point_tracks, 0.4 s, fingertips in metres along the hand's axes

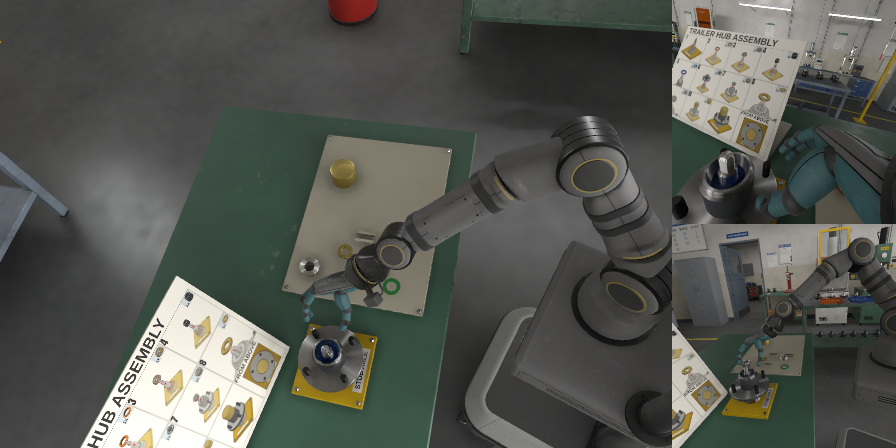R -19 177 1005, -9 87 49, -93 -25 27, 57, tips 13 5 104, 20 75 106, 5 74 105. Base. Camera 1059, -14 -46 -88
0: (330.5, 265.2, 0.946)
1: (344.3, 325.2, 0.995)
2: (306.0, 312.9, 1.015)
3 thumb: (0.013, 0.005, 0.104)
4 index: (0.020, 0.075, 0.106)
5 middle: (0.005, 0.074, 0.105)
base: (0.000, 0.000, 0.000)

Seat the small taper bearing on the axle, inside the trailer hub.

0: (323.2, 215.6, 1.008)
1: (332.3, 273.9, 1.060)
2: (299.8, 259.9, 1.084)
3 thumb: (0.013, 0.006, 0.105)
4 index: (0.020, 0.073, 0.106)
5 middle: (0.005, 0.073, 0.105)
